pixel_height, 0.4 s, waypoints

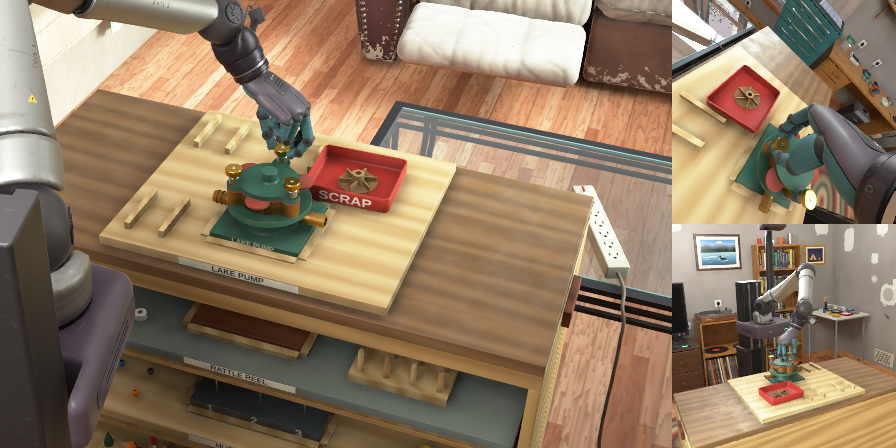R -53 973 1518, -8 100 3, 96 8 -28, 17, tips 15 31 123, 24 61 125, 5 65 125, -10 42 56, -22 42 51. Camera 1107, 2 60 80, 100 -3 0

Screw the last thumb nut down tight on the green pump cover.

R280145133500500501508t500495500i501505500m499505500r500500500l500500500
